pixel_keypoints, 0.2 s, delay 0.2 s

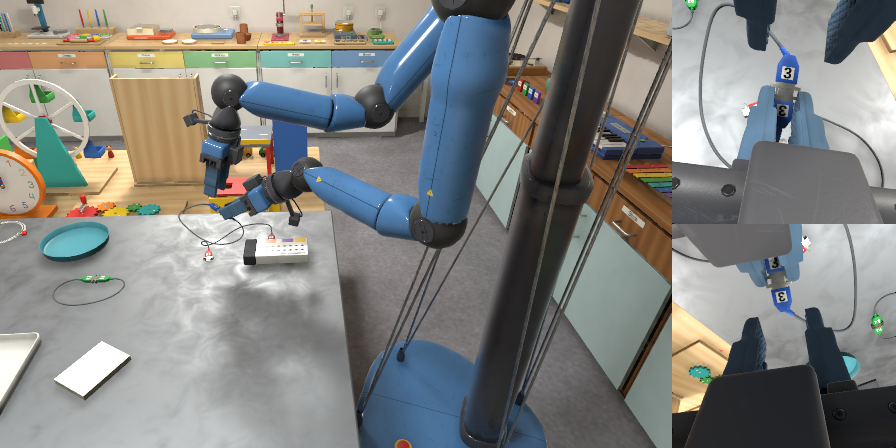R -277 -84 1066, -26 83 49, -24 44 -87, 34. L -250 -31 1086, -85 33 41, 25 -43 87, 16. Base. Camera 681, 1 -84 -54

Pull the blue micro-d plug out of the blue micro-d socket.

R387375503385440502374452502 L433451500394476494391481506 B500500500
